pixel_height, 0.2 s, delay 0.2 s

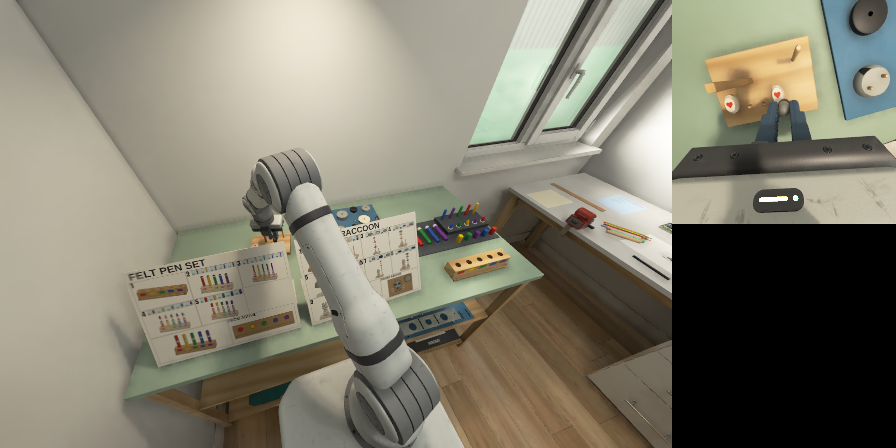R -255 657 638, 1 97 24, 100 -1 0, 14. Base. Camera 755, 0 68 73, 100 0 0

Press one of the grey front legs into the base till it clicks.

R259240079500486501493
